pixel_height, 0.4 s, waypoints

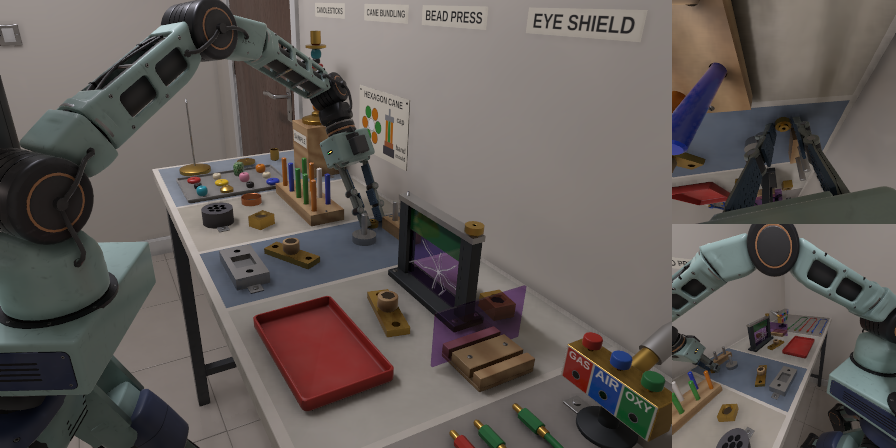R 69 436 1008, 32 87 -38, 77 0 63, 31. Base. Camera 461, -1 41 91, 100 1 0

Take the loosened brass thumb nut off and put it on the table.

R370214025500500500469 B500500500
